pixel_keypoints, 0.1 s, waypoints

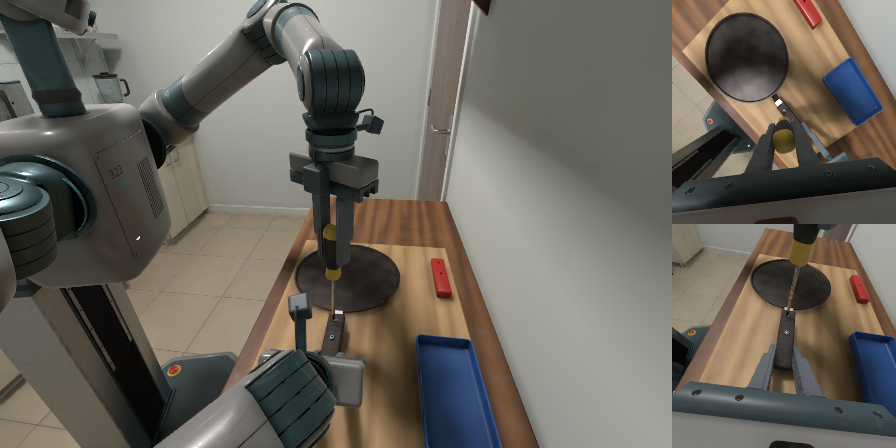R -13 228 525, 12 27 96, 99 5 -14, 29. L -4 47 517, 1 87 50, 78 30 -55, 29. Base. Camera 505, -2 -87 -49

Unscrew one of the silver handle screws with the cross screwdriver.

R478718501485699496497702504 L495428485501535500493529471 B500500500
